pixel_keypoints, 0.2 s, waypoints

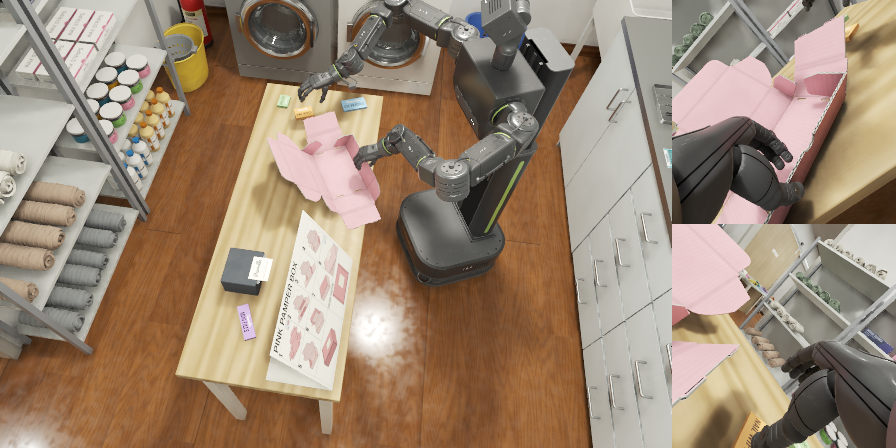R -91 -463 1850, -40 59 70, -85 5 -53, 71, tips 13 -3 105, 18 80 106, 3 81 105, -10 82 102, -23 82 89. L 104 -214 1757, -9 51 85, 99 14 2, 24, tips 13 -21 105, 17 -57 105, 4 -57 105, -10 -58 102, -23 -60 91. Base. Camera 1448, 1 -52 -86

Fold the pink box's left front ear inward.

R496282489493321488477321494t500512500i500489500m500488500r500488500l500493502 L539369485539404487524402482t500500500i500500500m500500500r500500500
